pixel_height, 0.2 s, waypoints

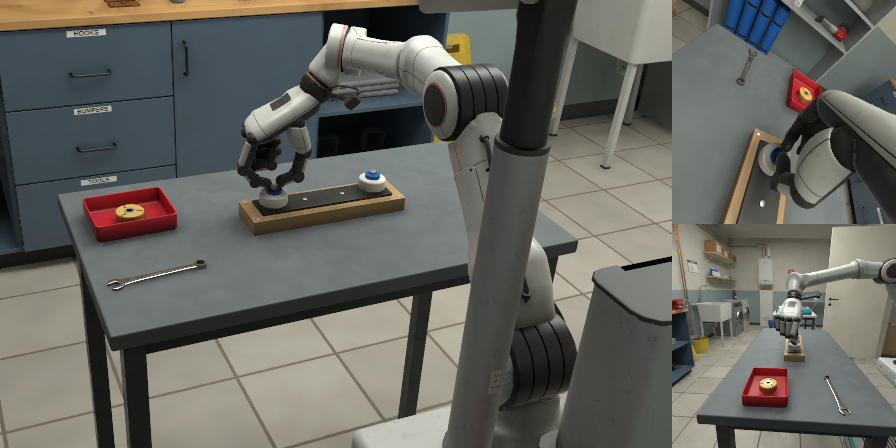R -76 721 1427, 1 100 0, -97 1 -25, 0, tips 24 52 153, 26 80 156, 9 62 101, -14 57 90, -30 56 81. Camera 791, 3 49 87, 100 -6 0

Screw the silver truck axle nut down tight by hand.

R273187070500533500500t500502499i500497498m500500497r500501496l500501497
